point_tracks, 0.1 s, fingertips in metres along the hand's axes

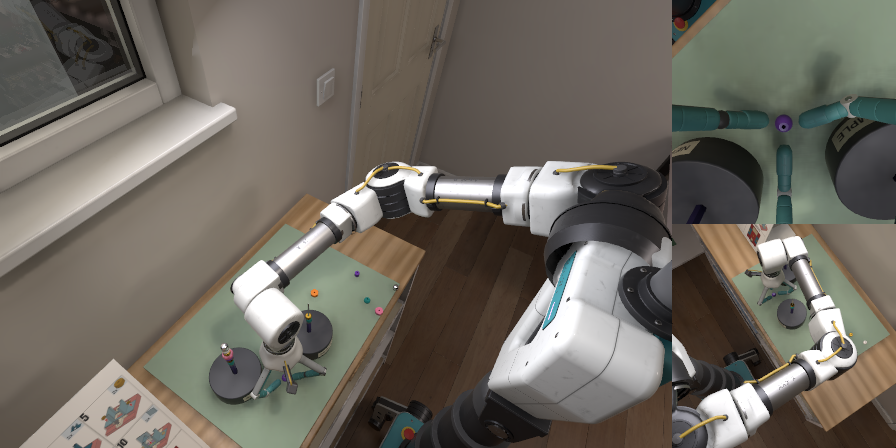R -116 358 872, -4 67 74, -99 -15 8, 31, tips 0 -22 167, 19 11 167, -19 11 167. Camera 1763, 4 -66 -75
0: (281.3, 357.3, 0.782)
1: (295.5, 380.3, 0.870)
2: (274.2, 376.3, 0.874)
3 thumb: (0.000, -0.022, 0.167)
4 index: (0.019, 0.011, 0.167)
5 middle: (-0.019, 0.011, 0.167)

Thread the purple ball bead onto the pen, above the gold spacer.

0: (281.9, 360.1, 0.796)
1: (295.8, 382.5, 0.883)
2: (274.7, 378.5, 0.887)
